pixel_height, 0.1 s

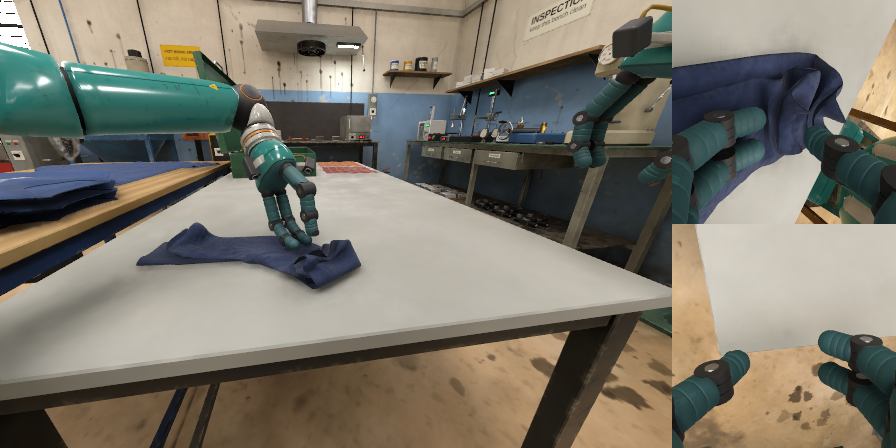R 339 28 293, 0 98 18, -18 -18 97, 44, tips 0 -31 146, 12 30 146, -12 30 147. L -46 130 322, 45 74 -50, 50 -67 -54, 24, tips 0 21 145, 12 -20 146, -12 -20 147. Base. Head 0 20. Camera 174, 0 34 94, 100 0 0

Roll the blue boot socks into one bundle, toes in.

R620161146500500500501t500500500i500501500m500500500 L300225052505500505505t500503500i500496500m500497500 B500500500 E500500
